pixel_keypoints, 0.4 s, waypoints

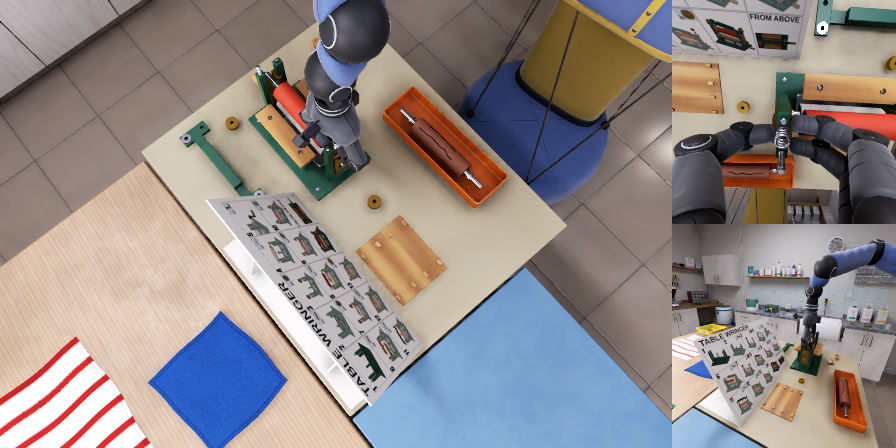R 1 -149 1022, 3 25 97, -64 -74 21, 18, tips 0 -23 159, 15 17 160, -15 18 160. Base. Camera 1107, -3 -25 -97

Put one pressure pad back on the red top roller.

R497345510504392510496379507t500508496i500493496m500494497 B500500500
